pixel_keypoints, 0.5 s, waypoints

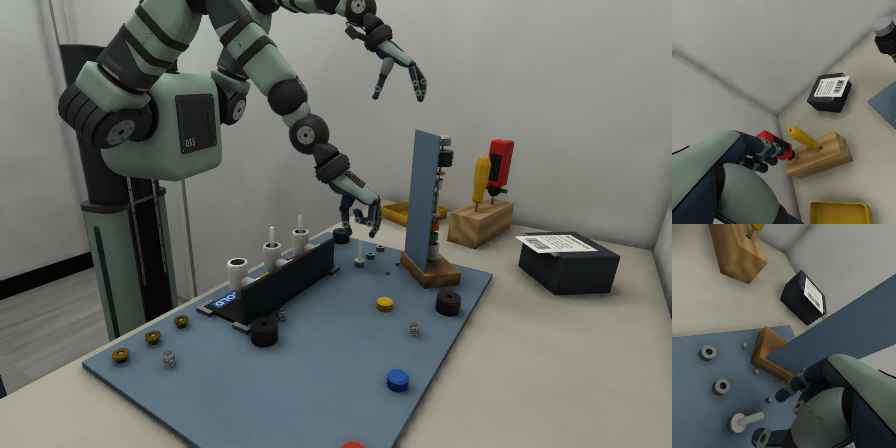R 46 13 746, -2 94 34, 98 9 -19, 18, tips 12 18 105, 13 61 105, 5 36 62, -8 34 55. L 138 -286 886, -3 94 34, -96 -12 25, 81, tips 13 10 103, 18 -89 104, 3 -89 105, -11 -90 102. Base. Camera 352, 2 -94 -34

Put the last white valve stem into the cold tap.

R526434511515524510531527512t500507500i500494500m500500500r500500500 L565220500 B500500500
